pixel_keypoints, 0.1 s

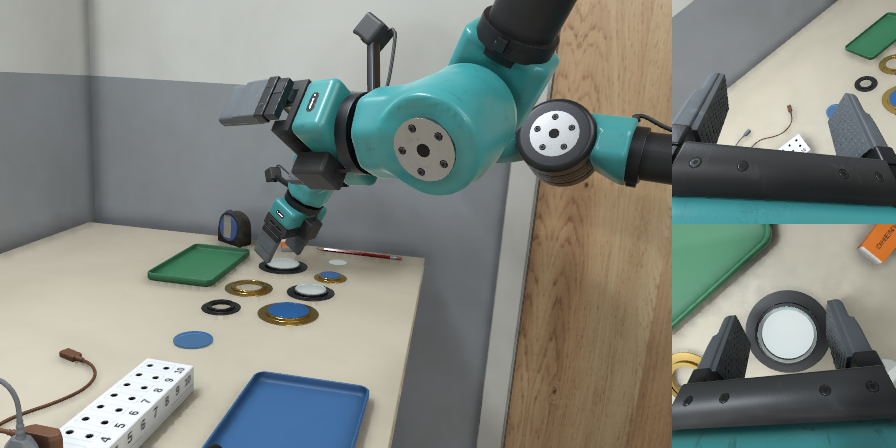R -103 43 1107, -43 77 47, 61 -14 78, 71. L -61 -83 582, -78 -6 62, 53 46 71, 94. Camera 333, 6 -97 -23

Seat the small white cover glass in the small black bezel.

R481437499440518508465509493 L538364500
